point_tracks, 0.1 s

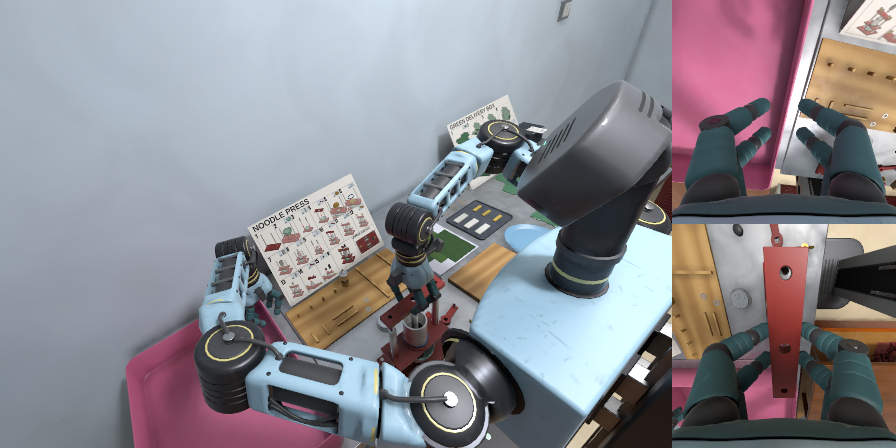R 173 169 710, 18 77 61, 58 42 -70, 25, tips 18 -19 130, 19 22 131, -19 21 131, -19 -20 130. L -186 236 837, 17 77 61, 70 -53 48, 28, tips 18 22 131, 19 -22 131, -19 -23 131, -19 23 131. Base. Camera 832, -17 -78 -61
0: (410.3, 260.8, 0.637)
1: (404.9, 292.4, 0.726)
2: (419.9, 304.1, 0.694)
3: (0.018, -0.019, 0.130)
4: (0.019, 0.022, 0.131)
5: (-0.019, 0.021, 0.131)
6: (-0.019, -0.020, 0.130)
10: (249.2, 282.1, 0.764)
11: (271.8, 306.0, 0.849)
12: (257.2, 318.2, 0.825)
13: (0.018, 0.022, 0.131)
14: (0.019, -0.022, 0.131)
15: (-0.019, -0.023, 0.131)
16: (-0.019, 0.023, 0.131)
base: (0.000, 0.000, 0.000)

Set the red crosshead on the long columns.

0: (410.6, 261.1, 0.641)
1: (407.9, 294.8, 0.724)
2: (417.8, 302.5, 0.703)
3: (0.018, 0.009, 0.115)
4: (0.019, -0.021, 0.103)
5: (-0.019, -0.022, 0.103)
6: (-0.019, 0.021, 0.104)
10: (249.3, 282.0, 0.764)
11: (271.9, 306.0, 0.849)
12: (257.2, 318.2, 0.825)
15: (-0.019, -0.022, 0.131)
